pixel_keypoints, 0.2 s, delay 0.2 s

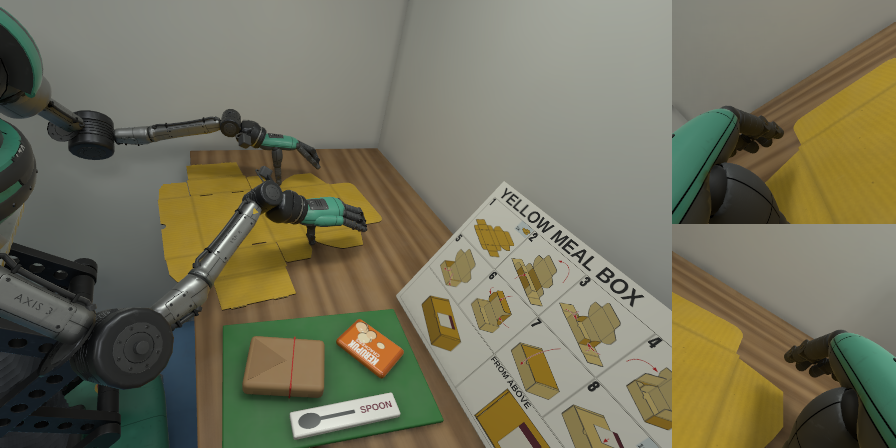R -1 17 863, 24 60 76, 91 -42 5, 96, tips 18 -11 123, 21 106 124, 4 106 125, -13 107 122, -28 104 102. L -108 -144 1062, 32 77 56, -91 41 -5, 96, tips 16 13 123, 21 -106 124, 4 -106 125, -13 -107 122, -28 -104 102. Base. Camera 1350, 13 -81 -58

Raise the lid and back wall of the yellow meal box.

R468471462460539466507507466t496496499i500500500m500500500r500500500l500500500 L435371475433441477472416477t499500500 B500500500
